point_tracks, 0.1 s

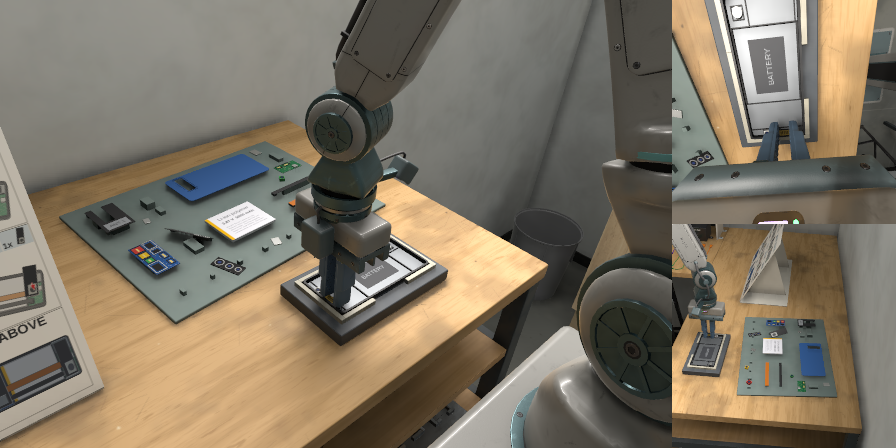R 0 82 669, -6 82 57, 67 46 -59, 13. Camera 479, 7 -82 -56
0: (342.0, 207.9, 0.601)
1: (326.0, 283.4, 0.679)
2: (344.2, 297.9, 0.659)

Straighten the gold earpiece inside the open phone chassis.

0: (341.5, 208.7, 0.601)
1: (321.6, 280.9, 0.684)
2: (348.0, 301.9, 0.655)
